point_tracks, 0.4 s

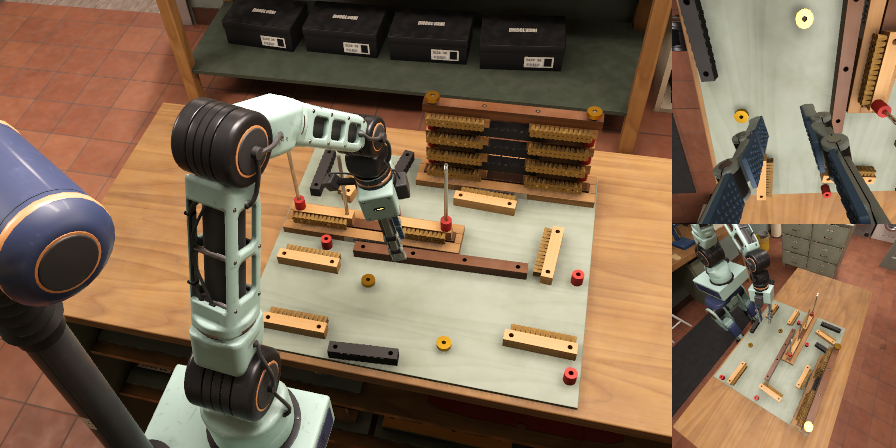R 112 32 1389, 27 61 74, 0 -77 64, 37. Base. Camera 2131, -11 -64 -76
0: (381.2, 198.8, 1.300)
1: (396.6, 252.6, 1.371)
2: (394.8, 228.2, 1.407)
base: (0.000, 0.000, 0.000)

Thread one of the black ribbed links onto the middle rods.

0: (365.5, 260.2, 1.314)
1: (371.6, 312.1, 1.386)
2: (375.2, 286.7, 1.422)
